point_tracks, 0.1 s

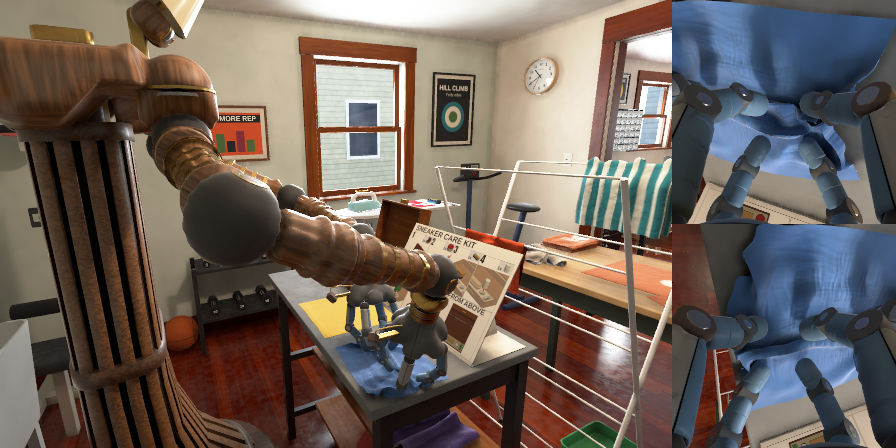R 159 339 804, -11 86 51, 38 -43 82, 46, tips 0 -35 178, 33 0 179, 0 31 179, -36 2 179. L 111 315 915, 16 98 -10, -91 19 38, 48, tips 0 34 179, 34 0 179, 0 -33 179, -36 -1 179. Base. Camera 539, -3 -97 -22
0: (415.6, 333.6, 0.744)
1: (400.8, 381.2, 0.777)
2: (407.0, 359.1, 0.831)
3: (0.000, -0.035, 0.178)
4: (0.033, 0.000, 0.179)
5: (0.000, 0.031, 0.179)
6: (-0.036, 0.002, 0.179)
10: (369.6, 297.2, 0.926)
11: (365.3, 343.7, 0.928)
12: (389.9, 342.2, 0.902)
13: (0.000, 0.034, 0.179)
14: (0.034, 0.000, 0.179)
15: (0.000, -0.033, 0.179)
16: (-0.036, -0.001, 0.179)
base: (0.000, 0.000, 0.000)

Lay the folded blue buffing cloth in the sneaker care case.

0: (416.4, 336.0, 0.742)
1: (402.0, 381.8, 0.781)
2: (407.4, 362.1, 0.827)
3: (0.000, -0.031, 0.178)
4: (0.028, 0.000, 0.179)
5: (0.000, 0.026, 0.179)
6: (-0.031, 0.000, 0.179)
10: (369.1, 298.6, 0.930)
11: (366.4, 345.0, 0.929)
12: (388.1, 343.6, 0.906)
13: (0.000, 0.030, 0.179)
14: (0.029, 0.000, 0.179)
15: (0.000, -0.028, 0.179)
16: (-0.031, 0.000, 0.179)
